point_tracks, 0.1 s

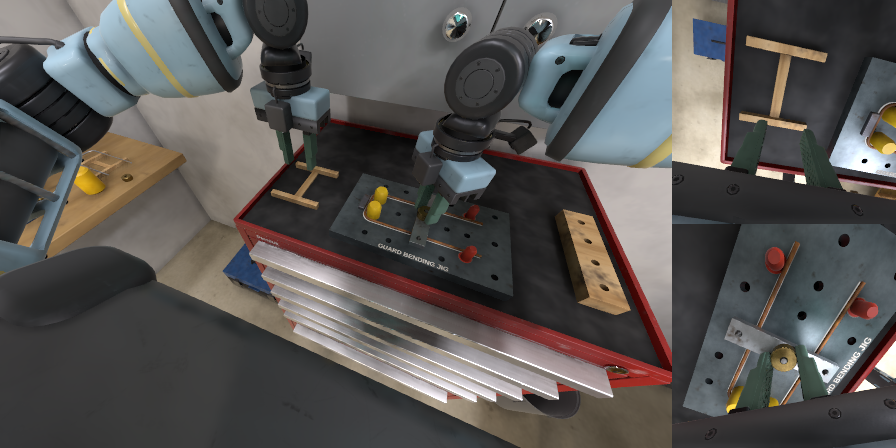R 161 -25 396, 0 63 77, 27 75 -61, 27. L -68 -122 421, 0 63 78, 91 32 -26, 38. Base. Camera 342, 0 -63 -77
0: (453.9, 148.4, 0.303)
1: (419.5, 199.9, 0.410)
2: (433.1, 218.7, 0.381)
10: (288.2, 88.1, 0.328)
11: (312.5, 162.0, 0.413)
12: (285.7, 154.6, 0.428)
base: (0.000, 0.000, 0.000)

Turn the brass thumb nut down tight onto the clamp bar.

0: (455.3, 147.5, 0.301)
1: (416.2, 193.5, 0.418)
2: (439.4, 225.7, 0.369)
10: (288.1, 88.1, 0.327)
11: (312.4, 162.1, 0.413)
12: (285.6, 154.7, 0.428)
